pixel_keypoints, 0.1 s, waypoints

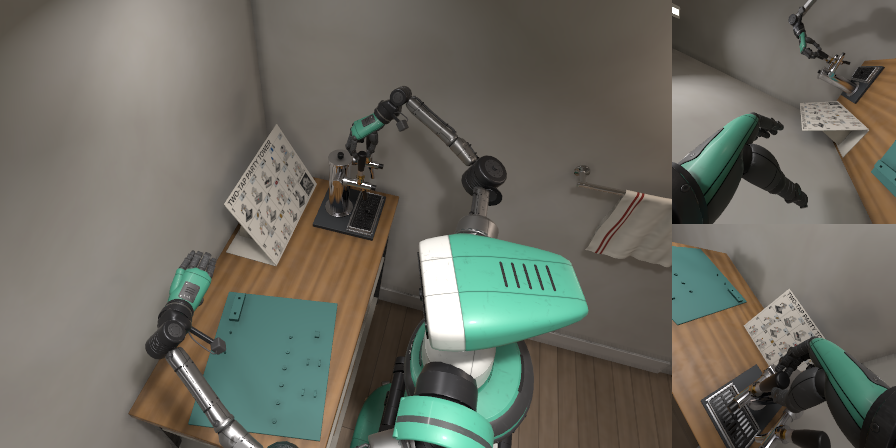R 82 -219 1438, -2 64 77, -99 11 -12, 22, tips 15 27 125, 24 63 126, 6 64 126, -10 40 66, -21 39 60. L -323 139 1084, -26 2 97, -40 91 -13, 96, tips 15 12 123, 21 -106 124, 4 -106 125, -13 -107 122, -28 -104 102. Base. Camera 2084, 2 -65 -76

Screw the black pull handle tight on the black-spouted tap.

R527349501528394500520396501t506545476i496477490m499479488r500500496l501500497 L362595500353621500374553500 B500500500
